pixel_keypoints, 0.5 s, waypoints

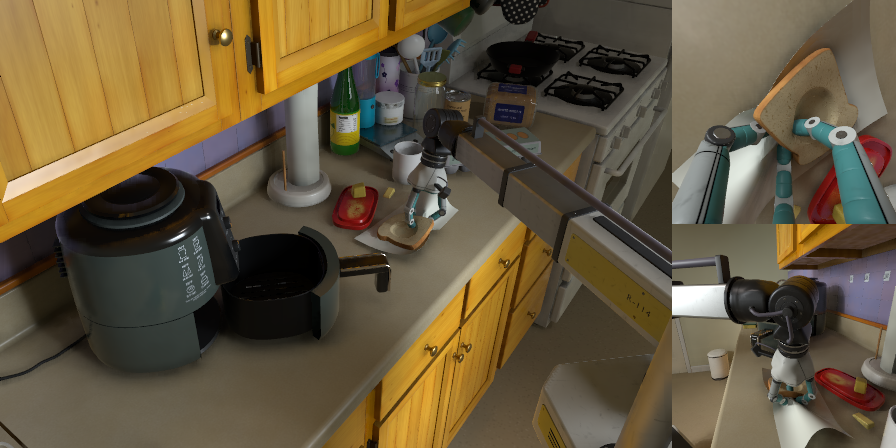R 197 -6 1494, -19 89 41, -96 -26 14, 23, tips 0 -20 145, 16 9 145, -18 10 145. Camera 881, 0 -81 -58

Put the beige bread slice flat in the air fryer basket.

R591423497587494498573488497t500501499i500500500m500500499
